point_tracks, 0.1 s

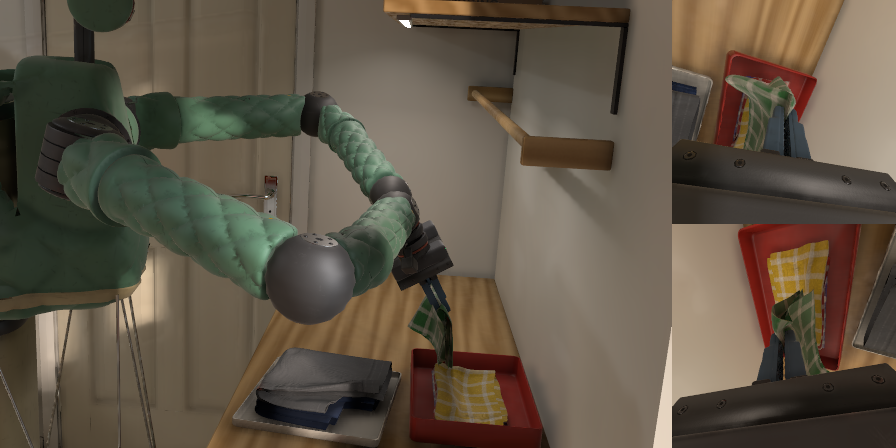R 206 162 1549, 45 87 22, -89 44 8, 5. L 206 123 1707, 45 87 23, 89 -44 -8, 4. Base. Camera 1529, 5 -97 -23
0: (414.6, 253.3, 1.523)
1: (446.5, 303.4, 1.549)
2: (435.1, 308.9, 1.550)
10: (407.5, 232.2, 1.679)
11: (436.3, 278.2, 1.706)
12: (426.3, 282.9, 1.708)
base: (0.000, 0.000, 0.000)

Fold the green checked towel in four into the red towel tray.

0: (419.6, 260.7, 1.503)
1: (455.5, 309.7, 1.525)
2: (443.5, 316.2, 1.528)
10: (414.9, 238.7, 1.661)
11: (447.6, 283.3, 1.684)
12: (436.8, 289.1, 1.687)
